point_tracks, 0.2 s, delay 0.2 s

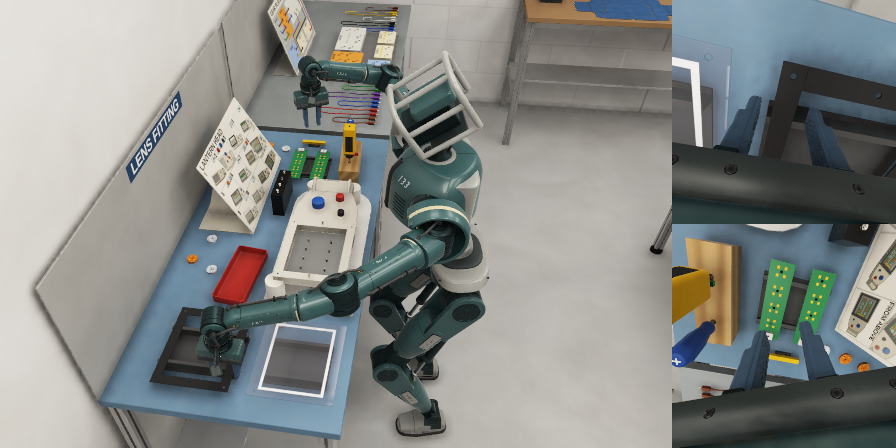R -82 -354 2049, 2 73 68, -96 21 -20, 32. L -281 379 1518, 1 72 69, -99 -10 12, 45. Base. Camera 1364, -2 -73 -68
0: (309.8, 90.7, 1.968)
1: (318.5, 119.9, 2.055)
2: (304.3, 122.6, 2.044)
10: (218.7, 343.2, 1.435)
11: (213.4, 368.5, 1.522)
12: (238.0, 371.9, 1.514)
base: (0.000, 0.000, 0.000)

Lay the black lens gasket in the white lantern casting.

0: (309.9, 90.6, 1.968)
1: (318.6, 119.9, 2.055)
2: (304.3, 122.5, 2.044)
10: (219.9, 348.9, 1.450)
11: (214.5, 373.7, 1.538)
12: (238.8, 377.1, 1.529)
